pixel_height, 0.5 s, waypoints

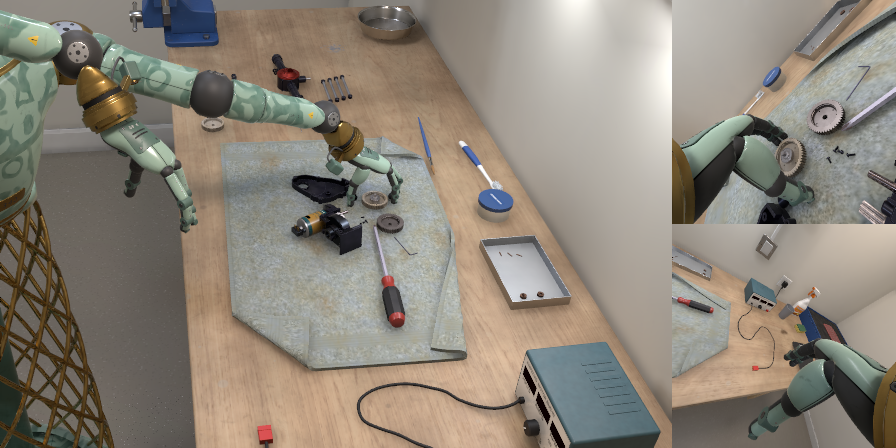R -185 621 831, 0 100 0, 83 0 -56, 81, tips 13 -10 103, 18 89 104, 3 90 105. L 114 894 1243, 0 100 0, -96 0 -27, 68, tips 13 1 104, 20 -80 106, 5 -80 105. Camera 912, 3 61 79, 100 -5 0

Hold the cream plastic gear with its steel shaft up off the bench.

R158204291 L371198018500500500483t500491500i500507500m500510500
